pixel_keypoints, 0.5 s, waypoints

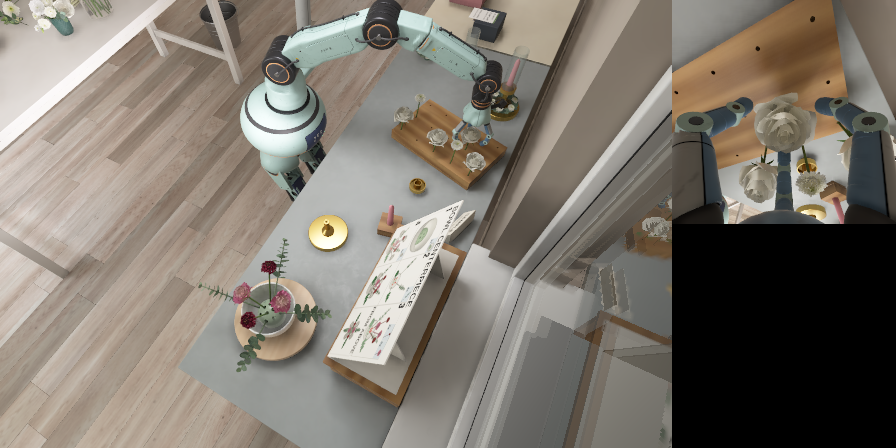R 466 -306 1430, 6 50 87, -18 86 -48, 79, tips 0 -48 147, 41 24 146, -41 24 146. Base. Camera 1236, -7 -50 -87

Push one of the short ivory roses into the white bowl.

R638338515631361511631388517t500509499i492495499m508495499
